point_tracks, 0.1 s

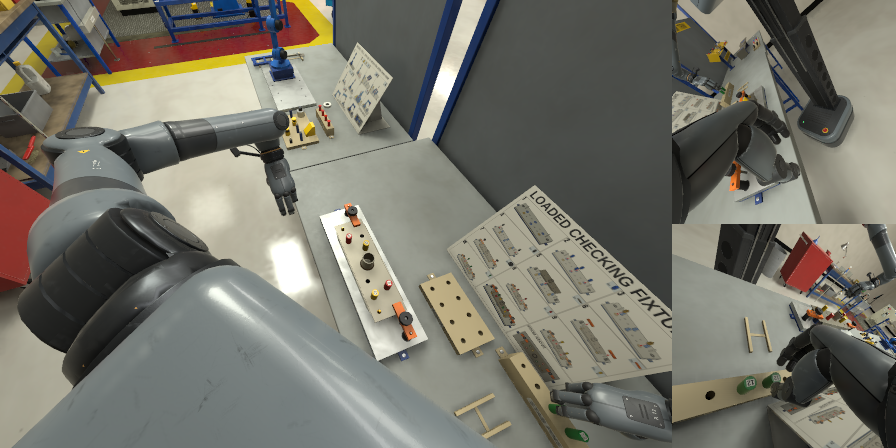R 484 381 489, -1 56 83, -94 -29 18, 27, tips 17 26 123, 25 68 125, 6 69 124, -13 40 66. L -163 -62 741, 0 55 84, -44 -75 49, 42, tips 17 -17 124, 26 -76 125, 6 -76 124, -13 -40 66. Base. Camera 729, 0 -55 -83
0: (635.5, 417.4, 0.389)
1: (586.6, 415.7, 0.485)
2: (561.0, 405.9, 0.493)
3: (0.017, 0.026, 0.123)
4: (0.025, 0.068, 0.125)
5: (0.006, 0.069, 0.124)
6: (-0.013, 0.040, 0.066)
10: (273.9, 175.1, 0.641)
11: (278.7, 195.8, 0.756)
12: (285.6, 210.2, 0.726)
13: (0.017, -0.017, 0.124)
14: (0.026, -0.076, 0.125)
15: (0.006, -0.076, 0.124)
16: (-0.013, -0.040, 0.066)
base: (0.000, 0.000, 0.000)

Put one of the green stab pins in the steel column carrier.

0: (623.5, 416.8, 0.405)
1: (577.6, 414.6, 0.501)
2: (555.5, 406.2, 0.508)
3: (0.017, 0.031, 0.122)
4: (0.025, 0.065, 0.124)
5: (0.006, 0.066, 0.123)
6: (-0.013, 0.040, 0.065)
10: (273.9, 175.1, 0.641)
11: (278.8, 195.8, 0.757)
12: (285.6, 210.2, 0.726)
13: (0.018, -0.017, 0.124)
14: (0.026, -0.077, 0.125)
